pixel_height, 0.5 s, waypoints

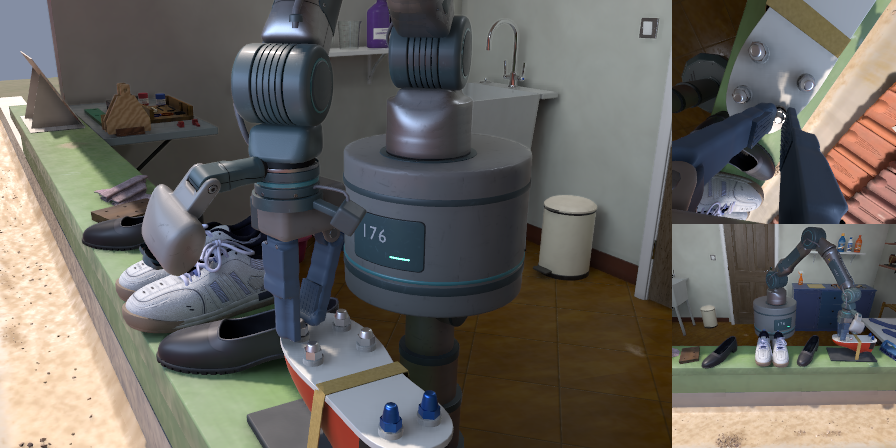R -49 327 626, 0 100 0, -76 0 -65, 12. Base. Camera 470, 0 33 95, 100 1 0

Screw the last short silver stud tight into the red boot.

R292323142501562500512 B500500500
